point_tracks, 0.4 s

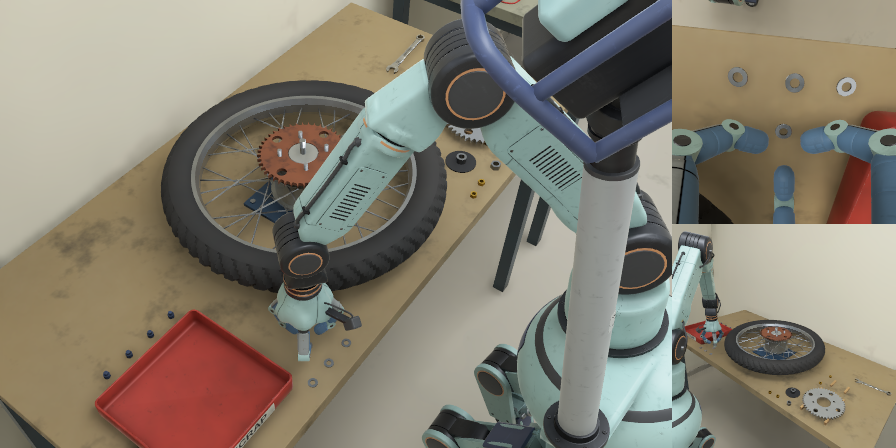R -50 194 1234, 0 65 76, -88 37 -31, 31, tips 0 -23 133, 20 12 132, -20 12 132. Base. Camera 1083, -1 -66 -75
0: (303.1, 296.0, 1.144)
1: (318.9, 330.5, 1.242)
2: (292.5, 342.8, 1.227)
3: (0.000, -0.023, 0.133)
4: (0.020, 0.012, 0.132)
5: (-0.020, 0.012, 0.132)
base: (0.000, 0.000, 0.000)

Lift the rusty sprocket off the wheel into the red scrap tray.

0: (302.7, 291.1, 1.134)
1: (317.0, 327.2, 1.231)
2: (294.2, 337.8, 1.218)
3: (0.000, -0.019, 0.132)
4: (0.016, 0.009, 0.131)
5: (-0.016, 0.009, 0.131)
